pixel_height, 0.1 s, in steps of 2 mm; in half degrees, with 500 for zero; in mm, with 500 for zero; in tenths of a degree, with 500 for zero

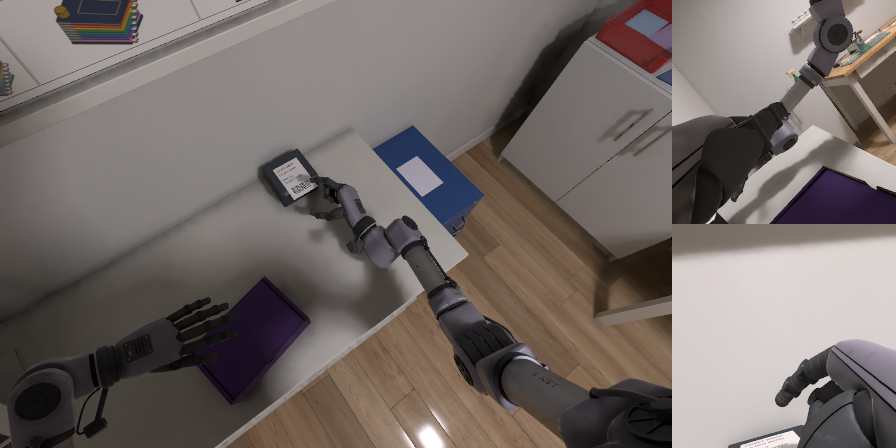R -53 738 418, -88 35 34, 8 -58 81, 45, tips 15 5 124, 24 88 126, 5 44 74, -11 40 66, -27 37 60. L -262 676 49, 38 91 18, -82 42 -40, 28, tips 56 -104 74, 30 -142 99, 5 -153 102, -20 -145 97, -44 -122 85. Base. Camera 1662, 0 91 42, 100 0 0

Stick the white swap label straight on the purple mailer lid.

R314196457500500500486t500511500i499490500m500500500r500500500l500500500 L200346493t500500500i500498497m500500500r500500500 B500500500
